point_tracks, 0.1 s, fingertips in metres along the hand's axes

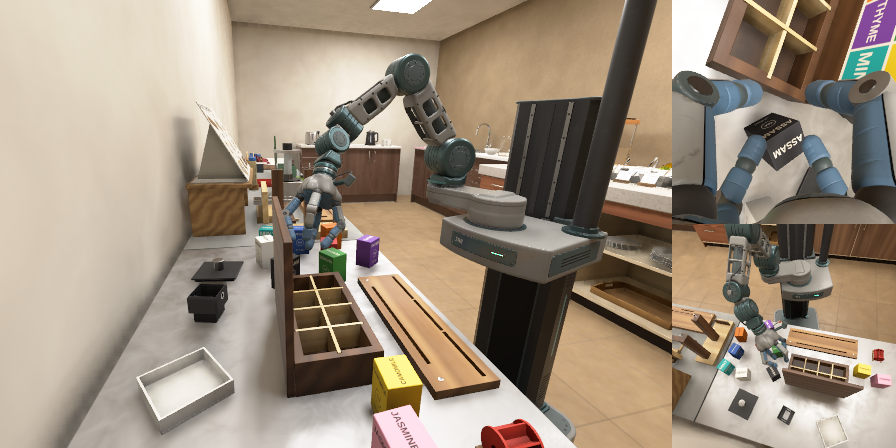R -64 34 748, -21 92 -33, -98 -20 5, 58, tips 0 -39 158, 38 0 158, 0 38 157, -38 0 158. Camera 376, 2 -96 -28
0: (319.1, 191.4, 0.788)
1: (324.0, 240.9, 0.747)
2: (291.3, 234.1, 0.750)
3 thumb: (0.000, -0.039, 0.158)
4 index: (0.038, 0.000, 0.158)
5 middle: (0.000, 0.038, 0.157)
6 ring: (-0.038, 0.000, 0.158)

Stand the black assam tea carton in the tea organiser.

0: (317.4, 191.3, 0.807)
1: (318.1, 237.9, 0.753)
2: (287.3, 231.0, 0.769)
3 thumb: (0.000, -0.038, 0.158)
6 ring: (-0.038, 0.000, 0.157)
